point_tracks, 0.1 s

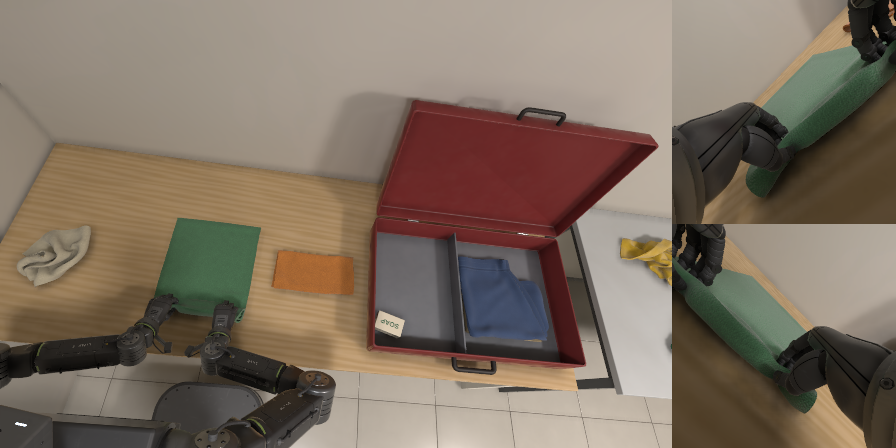R -357 286 1121, -12 15 98, 1 -99 16, 5, tips 13 34 102, 18 51 105, 3 52 105, -11 48 103, -23 48 92. L -515 263 1112, -6 16 98, -20 96 -17, 5, tips 14 -34 102, 18 -53 105, 3 -51 105, -11 -49 103, -24 -48 92. Base. Camera 1965, 12 -44 -89
0: (215.1, 316.6, 1.003)
1: (222.8, 316.6, 1.119)
2: (223.3, 308.6, 1.123)
3: (0.013, 0.034, 0.102)
4: (0.018, 0.051, 0.105)
5: (0.003, 0.052, 0.105)
6: (-0.011, 0.048, 0.103)
7: (-0.023, 0.048, 0.092)
10: (155.4, 309.2, 0.994)
11: (171.1, 310.3, 1.110)
12: (173.3, 302.3, 1.114)
13: (0.014, -0.034, 0.102)
14: (0.018, -0.053, 0.105)
15: (0.003, -0.051, 0.105)
16: (-0.011, -0.049, 0.103)
17: (-0.024, -0.048, 0.092)
base: (0.000, 0.000, 0.000)

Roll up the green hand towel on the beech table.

0: (215.5, 316.1, 1.006)
1: (223.3, 315.5, 1.122)
2: (223.7, 309.1, 1.125)
3: (0.016, 0.058, 0.090)
4: (0.017, 0.033, 0.098)
5: (0.004, 0.043, 0.101)
6: (-0.010, 0.045, 0.102)
7: (-0.023, 0.047, 0.092)
10: (155.5, 308.7, 0.996)
11: (171.4, 309.1, 1.112)
12: (173.1, 302.8, 1.116)
13: (0.016, -0.058, 0.090)
14: (0.017, -0.035, 0.099)
15: (0.004, -0.042, 0.102)
16: (-0.010, -0.046, 0.102)
17: (-0.024, -0.047, 0.092)
